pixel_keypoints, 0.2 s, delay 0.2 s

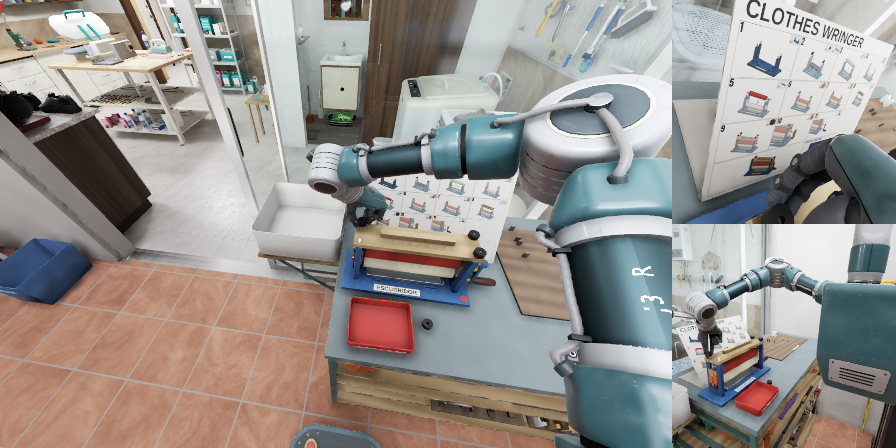R 68 -10 611, -1 70 72, 85 -37 37, 18, tips 16 29 124, 24 62 125, 6 63 125, -10 40 62, -21 40 56. Base. Camera 634, 0 -69 -72

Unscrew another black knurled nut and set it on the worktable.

R531436497525497496526488499t500511497i499496498m500495498r500500496l500501497 B500500500
